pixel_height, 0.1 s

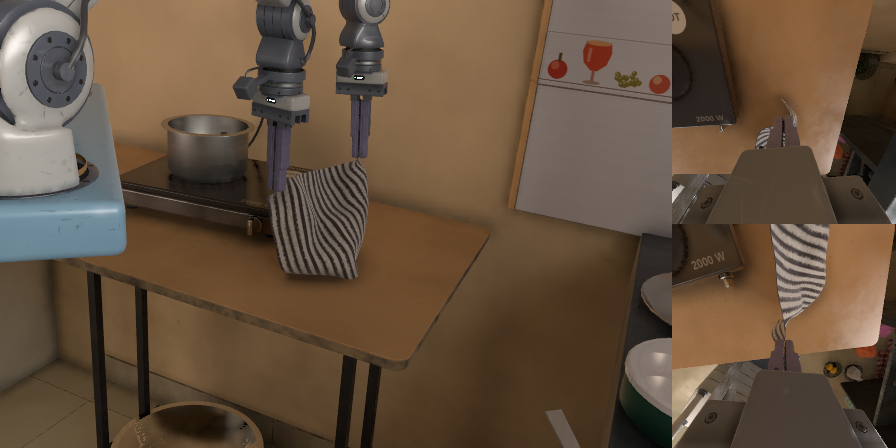R -65 324 991, 0 100 0, 78 -1 -63, 2. L 66 306 1148, 6 100 -2, 96 -6 -27, 2. Camera 488, 3 36 93, 100 -8 0

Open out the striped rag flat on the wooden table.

R262161197500486501501 L338134202502517505501
